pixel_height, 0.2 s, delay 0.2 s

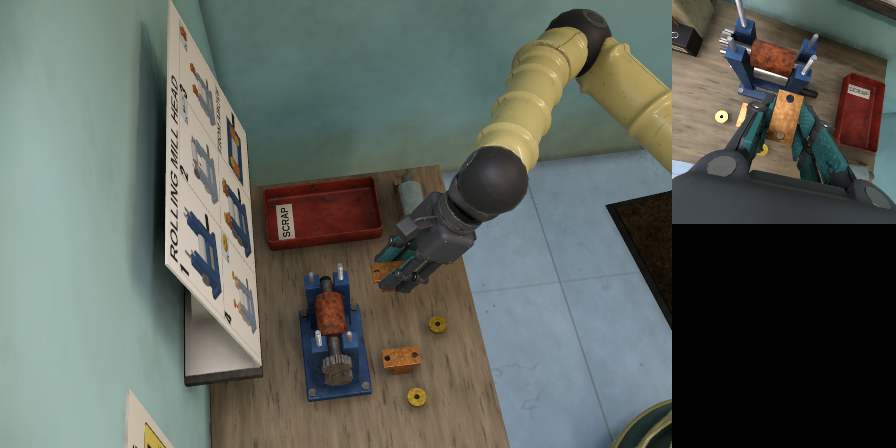R 55 955 544, -50 86 -6, -11 1 99, 30. Camera 1143, -3 84 55, 100 4 0

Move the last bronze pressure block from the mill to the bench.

R398300089500500500490
